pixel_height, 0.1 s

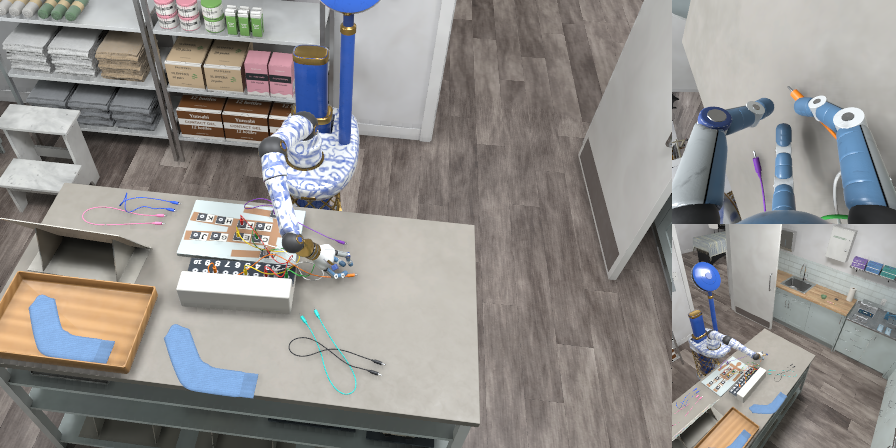R 58 1743 1277, 71 70 12, -69 72 -10, 24, tips 0 -20 147, 18 10 147, -17 10 147. Base. Camera 1796, 1 76 65, 100 -1 0

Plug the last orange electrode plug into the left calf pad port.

R347270035499501500500t500499501i500501500m500500500 B500500500
